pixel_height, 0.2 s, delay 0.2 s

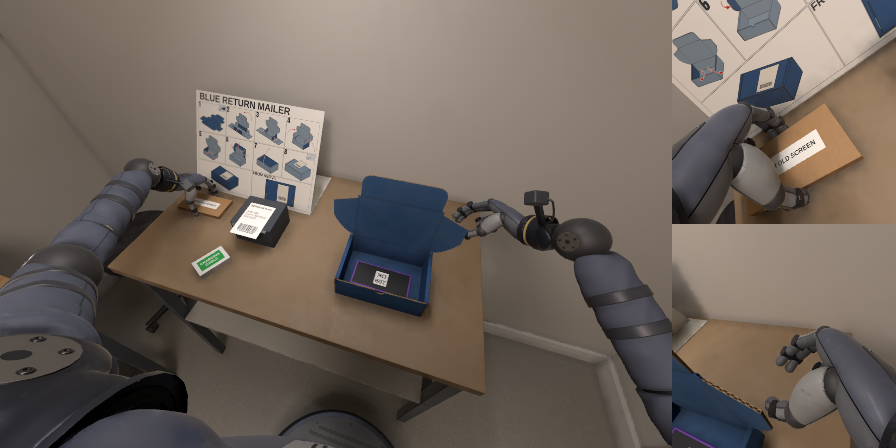R 290 477 414, -68 71 21, 30 0 96, 39, tips 15 20 124, 23 74 125, 7 74 125, -10 40 66, -21 39 59. L -417 599 616, 0 100 2, -31 2 -95, 72, tips 15 -2 124, 24 -89 126, 6 -89 126, -10 -40 66, -21 -39 59. Base. Head 17 49. Camera 614, 0 75 66, 100 0 0

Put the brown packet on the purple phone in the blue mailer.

R459224136500500500499t499500500m500500500r500500500l501500499 L204202014500500500483t501474499i499510500m500511498r500500497l500500497 B500500500
